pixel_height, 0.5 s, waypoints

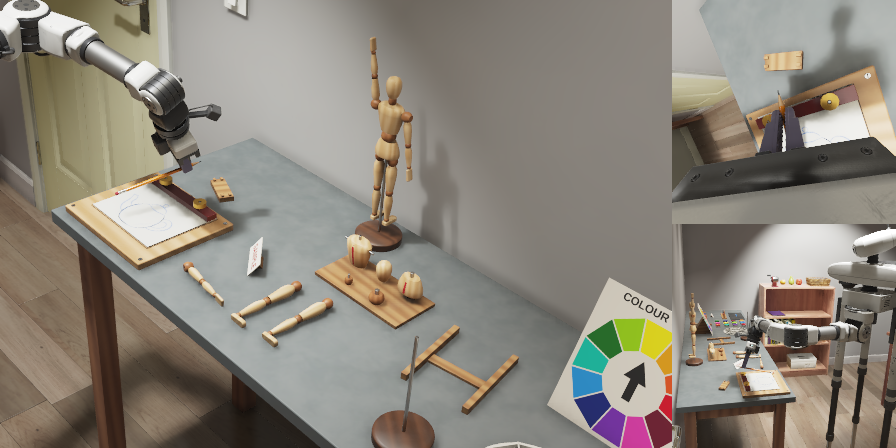R -252 950 1668, 10 90 42, 54 30 -79, 6. Base. Camera 1056, 3 54 84, 100 -6 0

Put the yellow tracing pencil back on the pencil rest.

R219153099479414479494
